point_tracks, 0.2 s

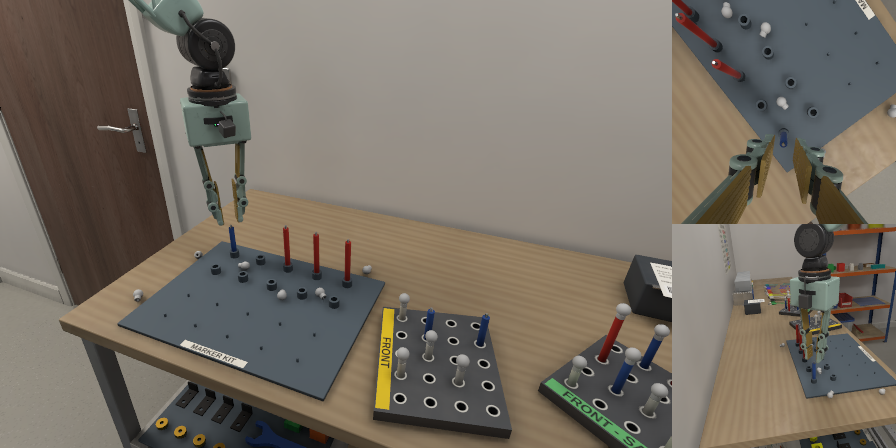R -235 -28 917, 0 88 48, -93 18 -33, 28. Base. Camera 547, 1 -87 -48
0: (220.5, 157.9, 0.859)
1: (238.8, 208.3, 0.925)
2: (216.4, 212.1, 0.909)
base: (0.000, 0.000, 0.000)

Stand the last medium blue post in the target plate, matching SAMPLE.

0: (221.4, 159.0, 0.860)
1: (239.3, 209.1, 0.926)
2: (217.0, 212.8, 0.910)
